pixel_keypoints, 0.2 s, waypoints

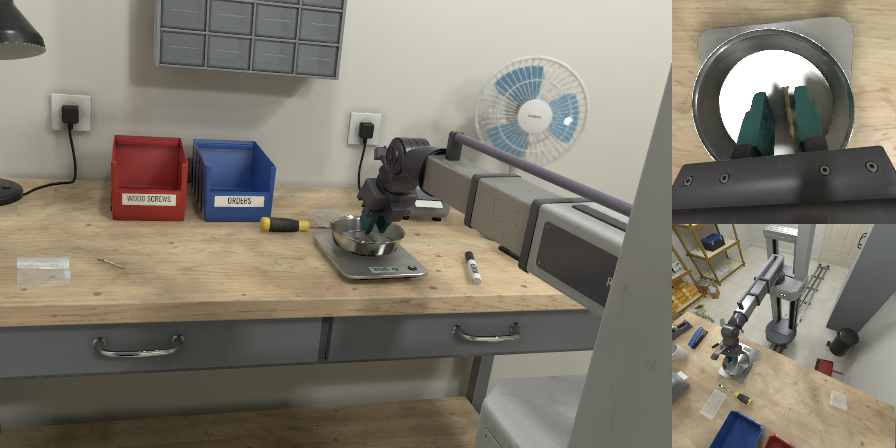R 74 -3 1326, -31 64 70, 90 -5 44, 22. Base. Camera 498, 11 -94 -33

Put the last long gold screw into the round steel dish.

R562412491529476492548475493 B499500500
